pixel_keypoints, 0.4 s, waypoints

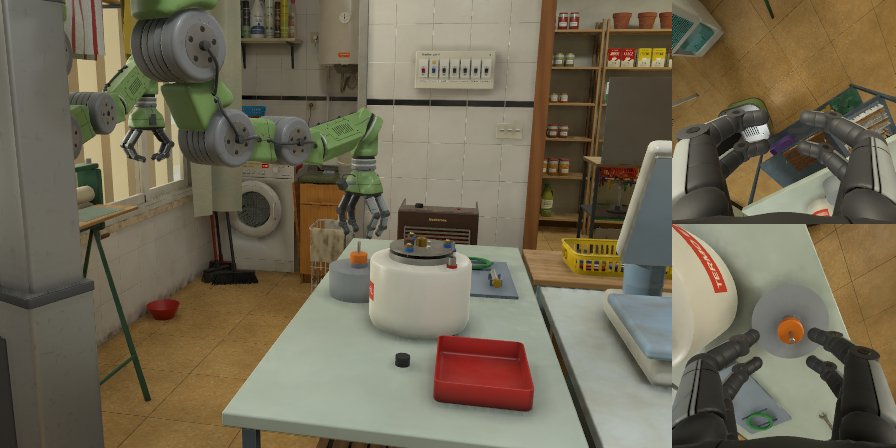R 65 15 1509, -1 98 21, -76 -15 63, 53, tips 19 -34 146, 18 35 147, -18 35 146, -18 -35 146. L -524 -173 1703, -1 98 21, 77 -13 63, 30, tips 18 23 131, 18 -23 131, -18 -23 131, -18 23 131. Base. Camera 503, 1 -98 -21

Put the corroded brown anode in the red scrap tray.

R545406446552486444535478451t500500500i500500500m500500500r500500500 L311341500320405498307407501t500500500i500500500m500500500r500500500 B500500500
